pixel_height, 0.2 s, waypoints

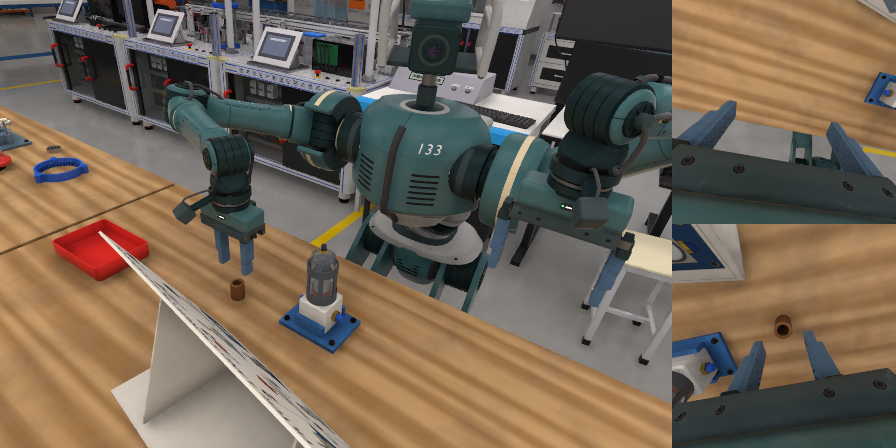R -158 477 636, 0 100 0, -83 0 55, 47. L 278 316 423, 0 100 0, -83 0 56, 110. Base. Camera 560, 3 52 85, 100 -6 0

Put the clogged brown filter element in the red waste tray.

R235272056500500500500 L542274244 B500500500
